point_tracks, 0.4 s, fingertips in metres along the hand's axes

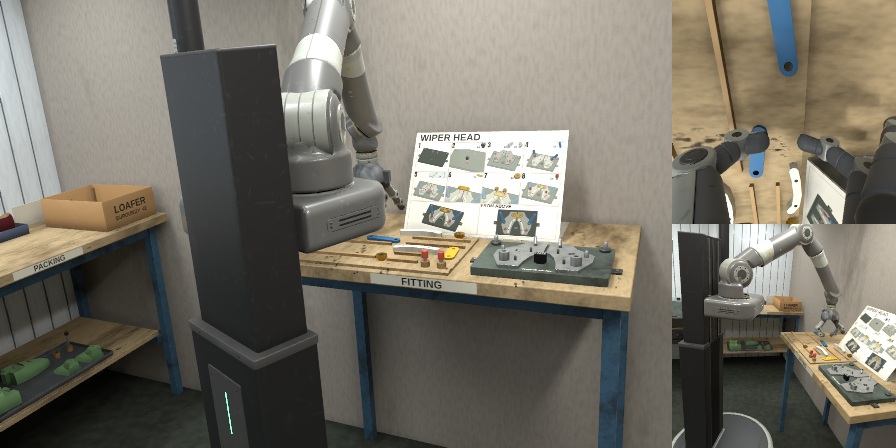R 105 -4 1732, 11 95 30, 51 -32 80, 33, tips 0 -30 158, 30 125 157, 0 27 160, -30 125 157. Base. Camera 523, -9 -96 -27
0: (368.3, 180.2, 1.696)
1: (367.8, 224.4, 1.711)
2: (376.4, 218.5, 1.753)
3 thumb: (0.000, -0.030, 0.158)
4 index: (0.030, 0.125, 0.157)
5 middle: (0.000, 0.027, 0.160)
6 ring: (-0.030, 0.125, 0.157)
base: (0.000, 0.000, 0.000)

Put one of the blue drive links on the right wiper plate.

0: (365.3, 175.6, 1.696)
1: (365.0, 219.8, 1.711)
2: (373.4, 214.1, 1.753)
5 middle: (0.000, 0.026, 0.160)
